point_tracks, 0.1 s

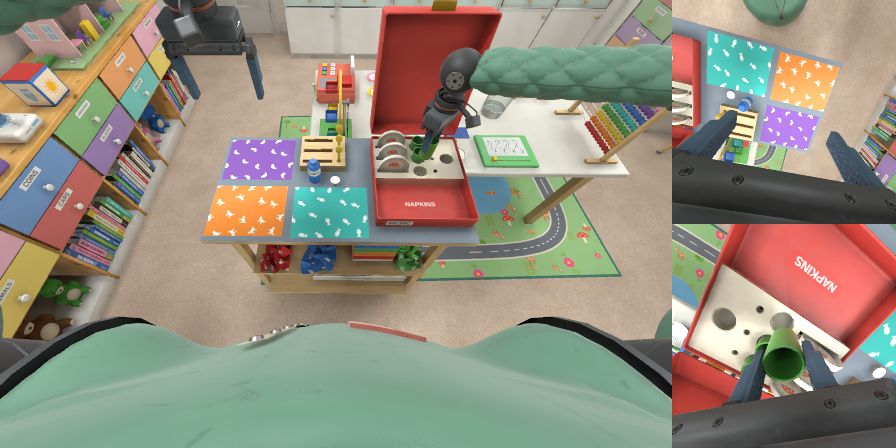R 275 -236 751, -1 49 87, -69 63 -36, 43. L -202 -248 477, 0 49 87, -100 0 0, 110. Base. Head 0 60. Camera 1457, 0 -49 -87
0: (444.8, 106.0, 0.646)
1: (435.2, 136.9, 0.762)
2: (422.9, 148.1, 0.739)
10: (195.2, 11.7, 0.372)
11: (191.0, 89.7, 0.477)
12: (261.0, 89.6, 0.477)
base: (0.000, 0.000, 0.000)
head: (0.000, 1.051)

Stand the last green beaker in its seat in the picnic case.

0: (443.6, 114.3, 0.666)
1: (434.4, 143.5, 0.781)
2: (422.6, 153.9, 0.760)
10: (195.1, 11.3, 0.373)
11: (190.9, 89.3, 0.477)
12: (260.9, 89.2, 0.477)
